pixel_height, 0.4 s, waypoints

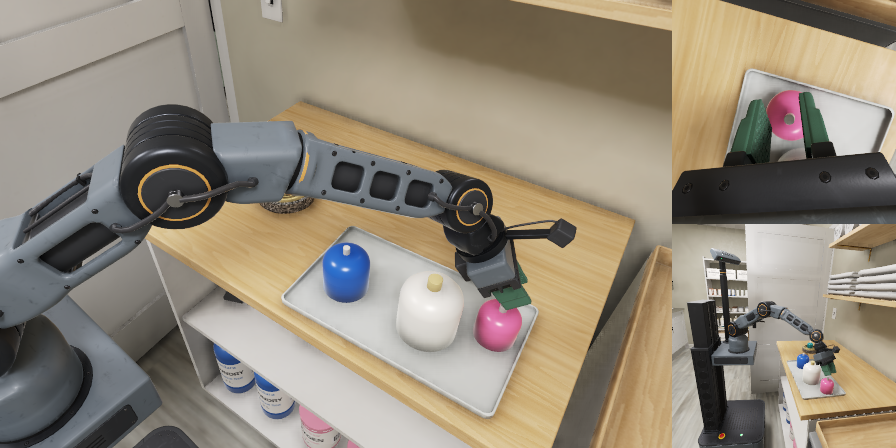R 259 531 446, 58 81 -10, -16 -1 -99, 30. Camera 648, 0 67 74, 100 0 0

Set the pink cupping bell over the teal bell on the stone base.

R511299092500500500500
